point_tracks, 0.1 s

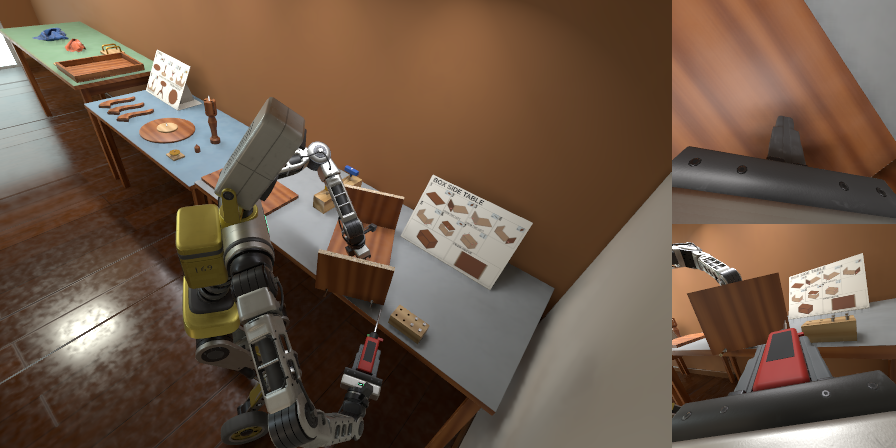R 102 392 1060, 31 -70 64, 95 26 -18, 42. L 100 145 1372, 19 62 76, 45 63 -63, 0. Base. Camera 1780, 9 -74 -66
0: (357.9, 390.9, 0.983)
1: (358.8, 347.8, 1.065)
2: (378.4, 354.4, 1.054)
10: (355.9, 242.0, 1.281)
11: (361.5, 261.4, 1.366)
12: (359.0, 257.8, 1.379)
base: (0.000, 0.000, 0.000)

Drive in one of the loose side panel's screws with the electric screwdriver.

0: (353.0, 390.5, 1.005)
1: (352.7, 349.9, 1.093)
2: (368.8, 354.4, 1.087)
10: (354.8, 245.9, 1.292)
11: (359.8, 265.5, 1.376)
12: (357.4, 262.0, 1.388)
